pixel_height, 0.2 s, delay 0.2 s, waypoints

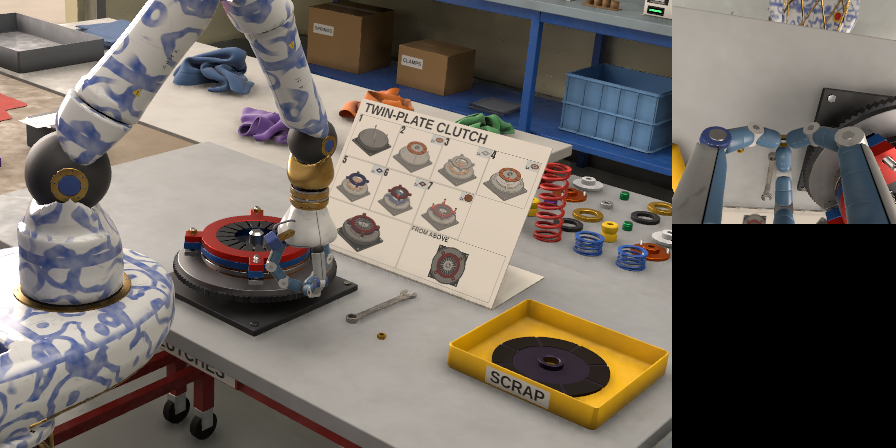R -8 733 1527, 0 100 0, -44 0 90, 8, tips 0 -13 131, 10 6 131, -10 6 131. Base. Camera 822, 2 37 93, 100 -6 0

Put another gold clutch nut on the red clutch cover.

R283263118500405501492t500505497i493496495m507496496
